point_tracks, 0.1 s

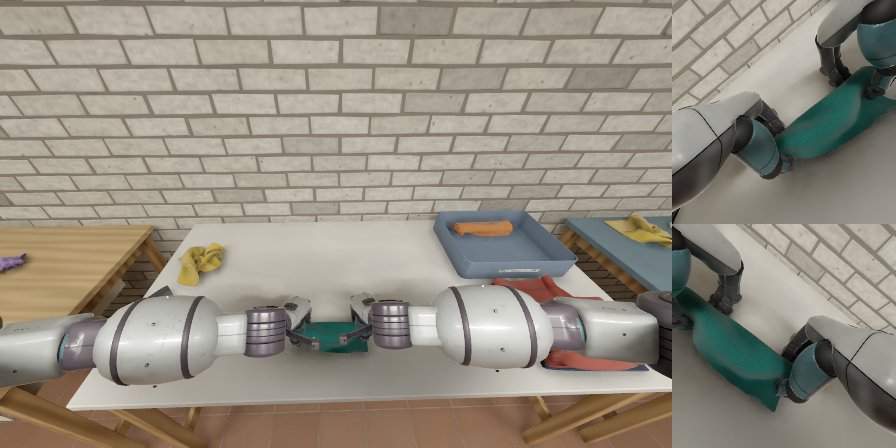R 72 306 705, -1 79 61, -16 -61 78, 29, tips 22 35 153, 30 83 154, 6 86 154. L -101 314 696, 1 79 61, -13 61 -78, 31, tips 22 -34 153, 29 -86 154, 5 -85 154. Base. Head 0 38. Camera 1501, 0 -79 -62
0: (362.6, 303.0, 0.632)
1: (361.5, 335.1, 0.686)
2: (357.5, 319.2, 0.724)
3: (0.022, 0.035, 0.153)
4: (0.030, 0.083, 0.154)
5: (0.006, 0.086, 0.154)
10: (295.6, 307.6, 0.622)
11: (298.1, 339.9, 0.676)
12: (302.4, 323.1, 0.716)
13: (0.022, -0.034, 0.153)
14: (0.029, -0.086, 0.154)
15: (0.005, -0.085, 0.154)
base: (0.000, 0.000, 0.000)
head: (-0.001, 0.663)

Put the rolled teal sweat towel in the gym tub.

0: (362.6, 303.1, 0.630)
1: (361.4, 334.3, 0.687)
2: (357.6, 319.5, 0.723)
3: (0.022, 0.037, 0.153)
4: (0.030, 0.081, 0.154)
5: (0.006, 0.083, 0.154)
10: (295.6, 307.3, 0.622)
11: (298.2, 339.0, 0.677)
12: (302.2, 323.5, 0.714)
13: (0.022, -0.037, 0.152)
14: (0.029, -0.085, 0.154)
15: (0.006, -0.084, 0.154)
